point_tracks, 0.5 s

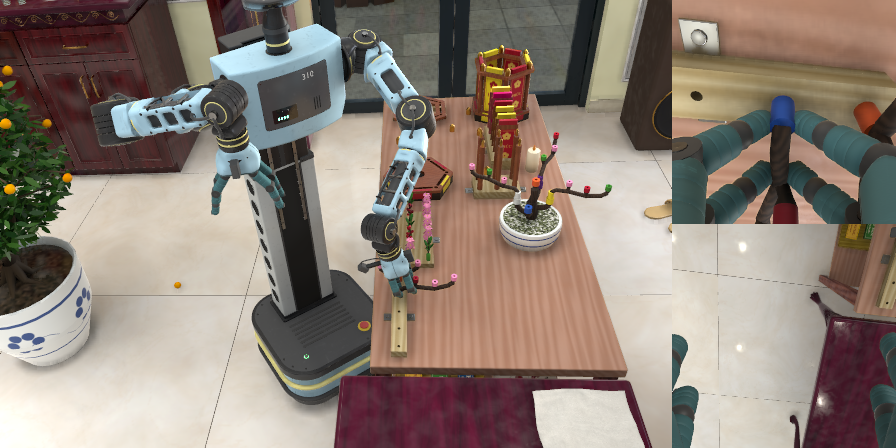R -179 -48 1226, 9 76 64, 99 -10 -3, 112, tips 19 -66 131, 19 66 131, -19 66 131, -19 -66 131. L 182 166 1566, 36 70 62, -2 -65 76, 9, tips 19 11 131, 19 -13 131, -19 -13 131, -19 8 130. Base. Camera 1197, -9 -76 -64
0: (234.9, 149.7, 1.149)
1: (214.8, 202.4, 1.228)
2: (279.0, 196.0, 1.224)
3: (0.019, -0.066, 0.131)
4: (0.019, 0.066, 0.131)
5: (-0.019, 0.066, 0.131)
6: (-0.019, -0.066, 0.131)
10: (391.1, 256.0, 1.492)
11: (404.5, 282.9, 1.577)
12: (405.7, 291.0, 1.555)
13: (0.019, 0.011, 0.131)
14: (0.019, -0.013, 0.131)
15: (-0.019, -0.013, 0.131)
16: (-0.019, 0.008, 0.130)
base: (0.000, 0.000, 0.000)

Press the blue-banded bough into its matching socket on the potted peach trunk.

0: (235.1, 149.6, 1.149)
1: (214.8, 202.3, 1.228)
2: (279.1, 196.0, 1.224)
10: (392.0, 238.6, 1.457)
11: (405.7, 268.4, 1.538)
12: (406.3, 274.1, 1.523)
13: (0.019, -0.012, 0.118)
14: (0.019, 0.019, 0.111)
15: (-0.019, 0.018, 0.111)
16: (-0.019, -0.021, 0.111)
